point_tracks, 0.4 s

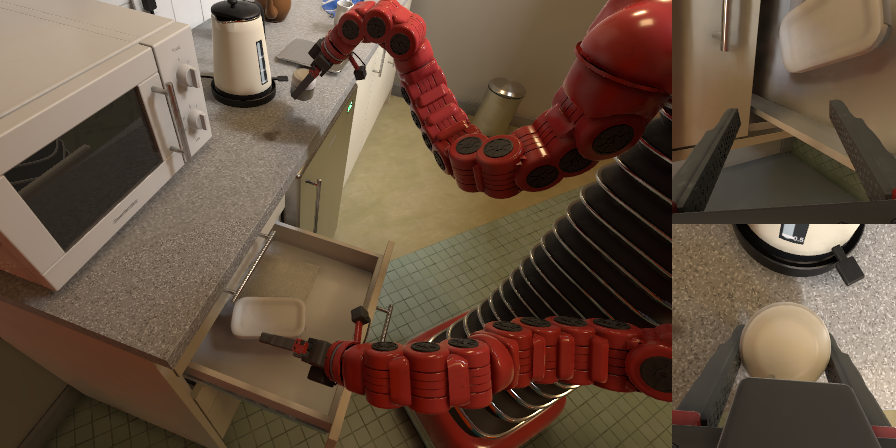R -90 -359 945, -58 30 75, 38 -72 58, 61. L -99 230 678, -74 6 68, 60 51 61, 80. Camera 1466, 9 -65 -75
0: (326.6, 56.6, 0.855)
1: (294.0, 94.4, 0.922)
2: (307.4, 78.9, 0.969)
10: (328.6, 357.3, 0.597)
11: (300.2, 352.7, 0.709)
12: (263.4, 336.5, 0.648)

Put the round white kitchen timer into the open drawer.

0: (338.0, 76.7, 0.807)
1: (300.6, 112.8, 0.868)
2: (311.3, 97.7, 0.912)
10: (329.0, 357.1, 0.597)
11: (300.5, 352.5, 0.709)
12: (263.8, 336.2, 0.648)
